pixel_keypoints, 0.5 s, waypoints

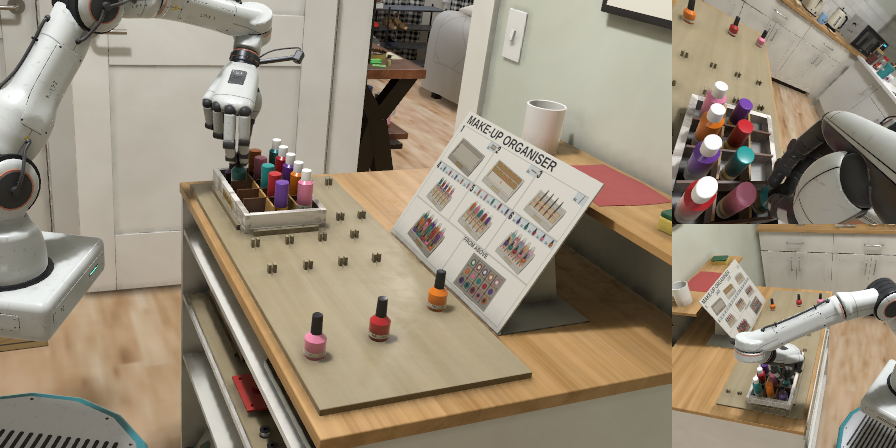R -208 -151 1670, -10 91 40, -15 38 -91, 6, tips 21 52 176, 34 78 178, 9 80 178, -14 60 80, -31 60 72. Camera 668, 8 -91 -40

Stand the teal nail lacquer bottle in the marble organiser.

R406330505404408503402412507t500509497i499496499m499494498r500500500l501500500
